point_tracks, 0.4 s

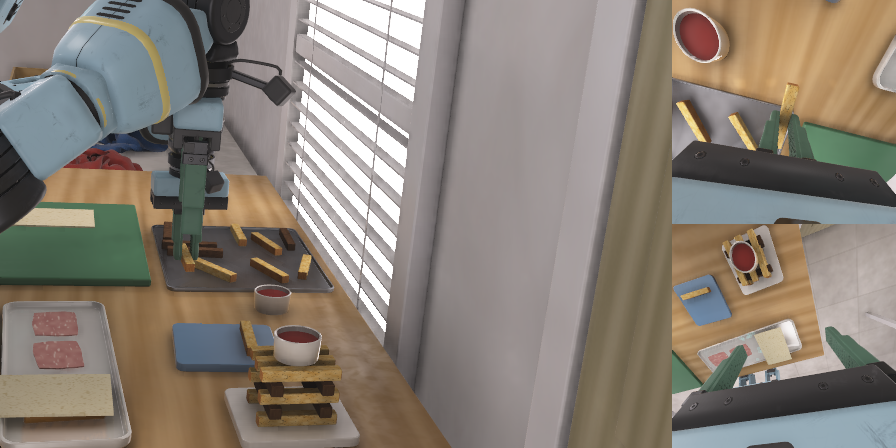R -154 -19 1129, -10 96 28, 15 29 -94, 110. L -230 41 1640, -10 95 28, -96 -1 -29, 14. Base. Camera 589, 10 -96 -28
0: (197.0, 92.2, 1.096)
1: (187.7, 188.7, 1.190)
2: (190.8, 222.6, 1.067)
10: (189.5, 174.2, 1.606)
11: (173.8, 249.9, 1.635)
12: (195.8, 250.0, 1.645)
base: (0.000, 0.000, 0.000)

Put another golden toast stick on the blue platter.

0: (196.7, 91.9, 1.096)
1: (187.5, 188.4, 1.190)
2: (190.6, 222.3, 1.068)
10: (201.3, 192.5, 1.496)
11: (185.1, 273.2, 1.526)
12: (207.4, 273.5, 1.534)
